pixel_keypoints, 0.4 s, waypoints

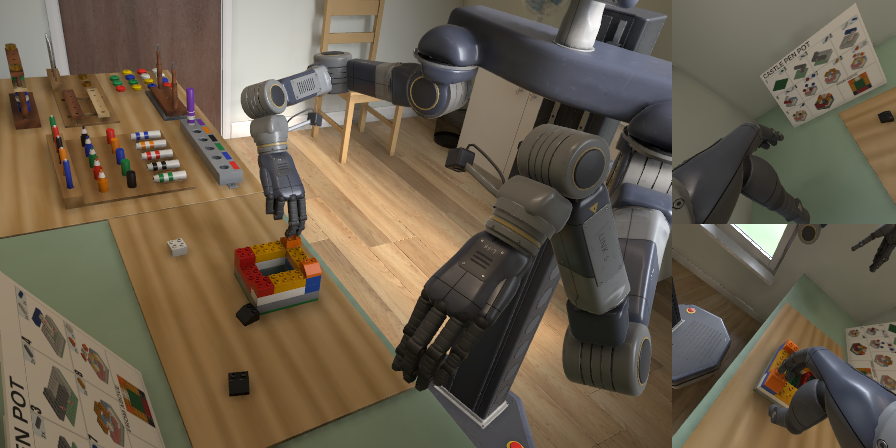R -101 -10 1080, -15 78 61, 47 60 -65, 47, tips 15 21 124, 25 84 126, 6 81 129, -10 40 66, -22 39 60. L 116 132 607, -12 82 55, 74 -30 60, 96, tips 15 12 123, 21 -106 124, 4 -106 125, -13 -107 122, -28 -104 102. Base. Camera 718, 12 -82 -55

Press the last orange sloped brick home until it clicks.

R456425503444485501456512507t500500500i498490499m500492496r500500500l501500500 L628547500631640500569707500 B500500500
